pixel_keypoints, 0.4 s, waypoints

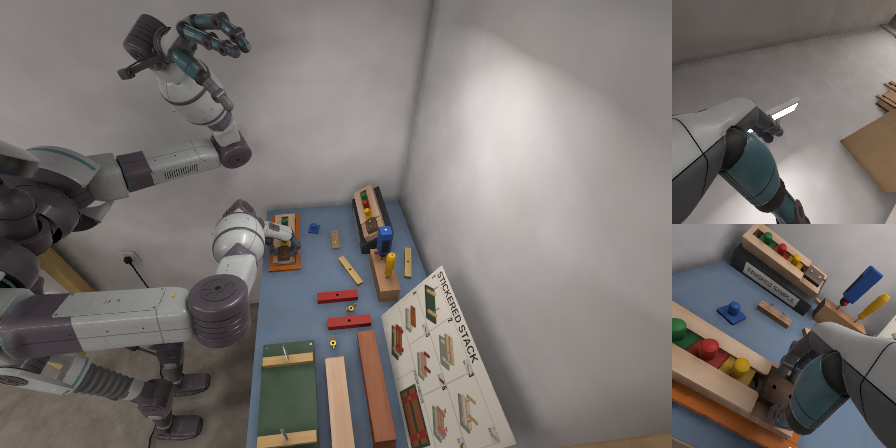R -206 105 1195, 1 72 70, 99 -8 7, 40, tips 22 27 153, 33 88 154, 9 88 154. L -202 -279 582, 76 65 10, -41 35 85, 119, tips 21 14 152, 30 -130 154, 6 -130 154. Base. Camera 962, -1 -71 -70

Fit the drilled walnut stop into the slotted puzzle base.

R442507501441540502452539501t501516497i499492498m499493497 L344215500 B500500500
